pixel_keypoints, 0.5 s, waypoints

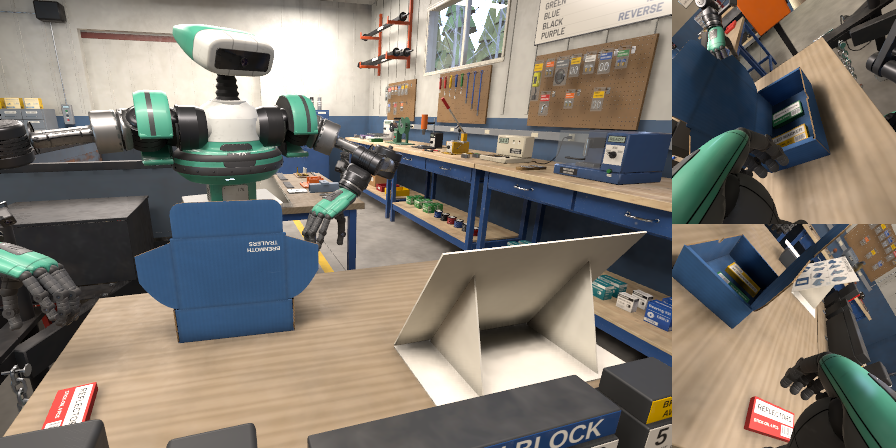R -479 153 601, 10 99 11, 99 -12 11, 67, tips 15 6 125, 21 88 125, 4 88 125, -13 89 122, -27 89 109. L -24 45 899, -1 96 29, 88 -13 46, 62, tips 15 -9 124, 21 -85 125, 4 -85 125, -13 -85 121, -27 -88 109. Base. Camera 1252, 0 -96 -29

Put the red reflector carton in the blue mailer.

R215576409185709374265684424t500493500i500506500m500506500r500507499l500507498 L489454501t500500500i500500500m500500500r500500500l500500500 B500500500
